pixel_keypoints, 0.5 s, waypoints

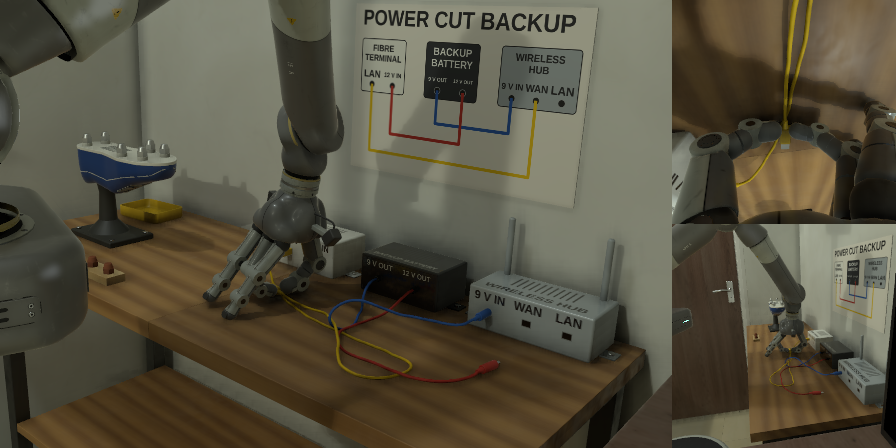R -93 110 1179, -20 92 34, -76 7 -65, 8, tips 0 -15 158, 30 109 169, 0 16 160, -30 106 172. Base. Camera 437, 3 -96 -27

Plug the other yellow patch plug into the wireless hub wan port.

R455499500447600498437602502t500518487i500496502m500469478r500504497 B500500500
